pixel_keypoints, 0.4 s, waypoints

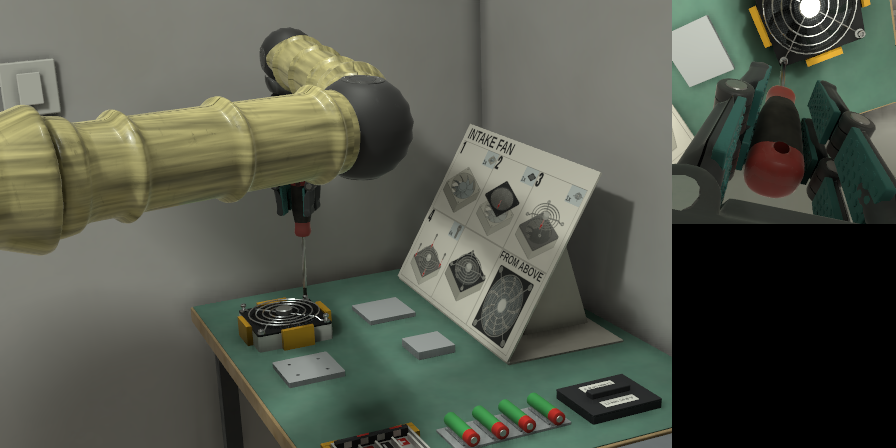R -60 -37 1672, 6 95 29, -95 -4 30, 31. Base. Camera 631, -6 -96 -28

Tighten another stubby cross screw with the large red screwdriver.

R453355502462467501456463502 B500500500
